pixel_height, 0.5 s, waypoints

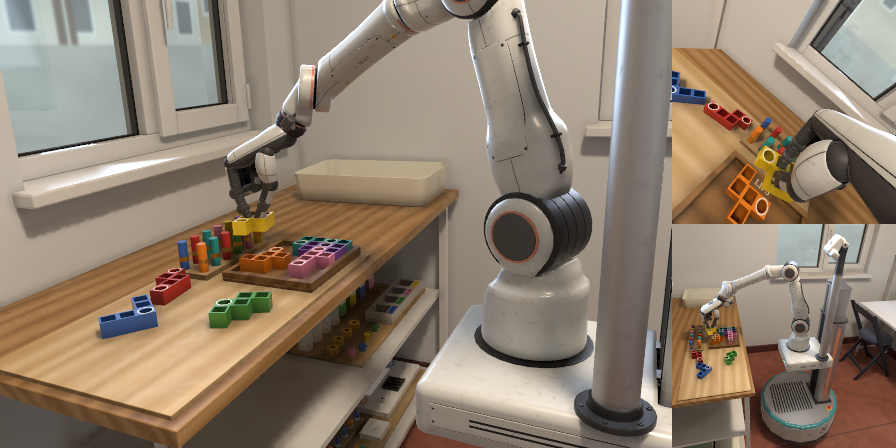R -189 300 1183, -5 100 0, -96 -5 28, 0, tips 21 54 176, 23 77 178, 9 64 89, -15 61 79, -31 59 72. Base. Camera 426, -1 27 96, 100 5 0

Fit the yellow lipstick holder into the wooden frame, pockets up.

R280220090501526500500t501511496i502488496m500500500r500501500l501500500 B500500500
